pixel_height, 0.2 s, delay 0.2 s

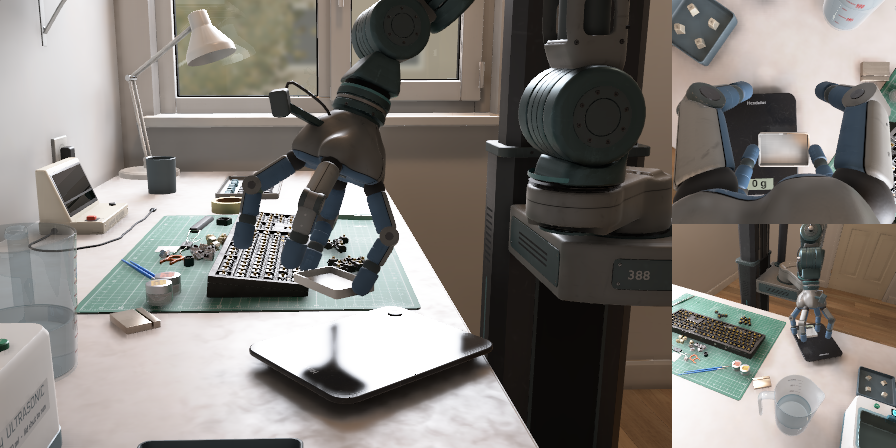R -36 200 737, -36 89 -27, 8 32 94, 115, tips 0 -66 158, 65 0 158, 0 68 157, -69 0 157. Camera 312, 0 22 98, 100 0 0

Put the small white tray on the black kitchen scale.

R327302077500494500496t500500500i500500500m500497500r503500500
